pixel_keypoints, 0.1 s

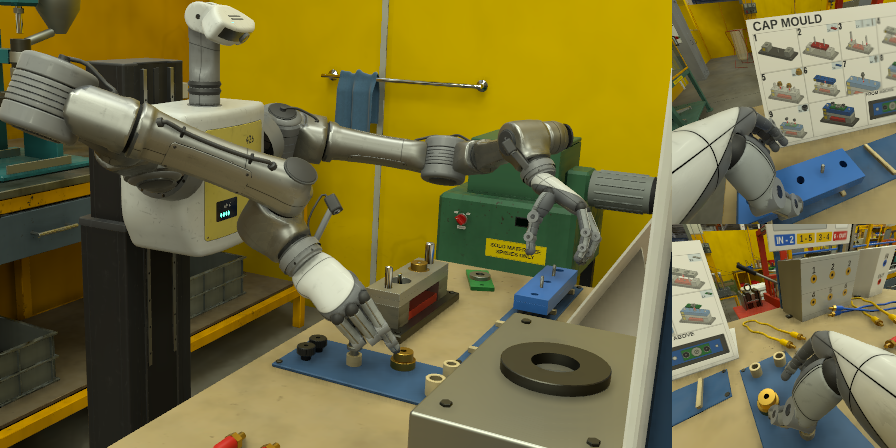R 68 156 1154, 60 72 36, 27 24 -93, 23, tips 14 23 134, 16 78 135, 7 47 80, -11 43 71. L 388 48 1474, -26 95 -18, -87 -15 47, 71, tips 12 -7 134, 25 -95 135, 6 -95 135, -12 -95 131. Base. Camera 484, 3 -97 -24

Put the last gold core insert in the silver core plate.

R503584505549664505559682505t500500500i500499500m500501500r500500500 L730444500692533499740545501t500501500i500499500m500500500r500500500 B500500500
